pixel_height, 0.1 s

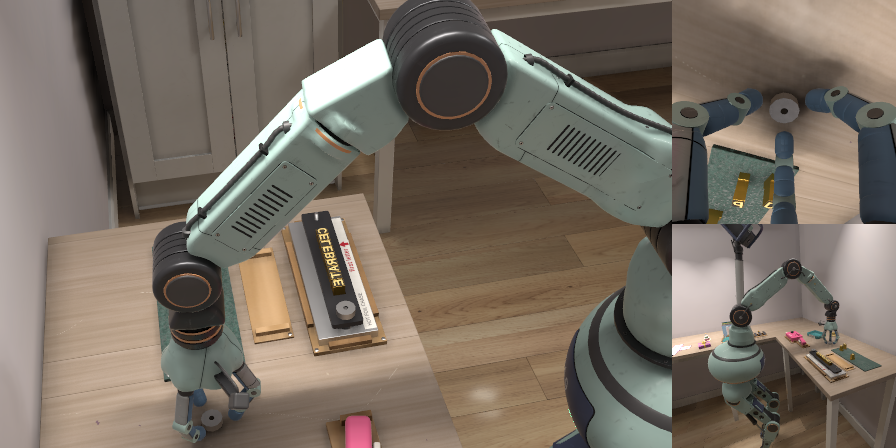R -160 897 681, 1 100 0, -100 0 -9, 42, tips 0 -29 147, 25 15 146, -25 15 147. Base. Camera 922, 0 65 76, 100 0 0

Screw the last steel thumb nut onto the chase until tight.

R210415018500500500499t500500500i500500500m500500500 B500500500
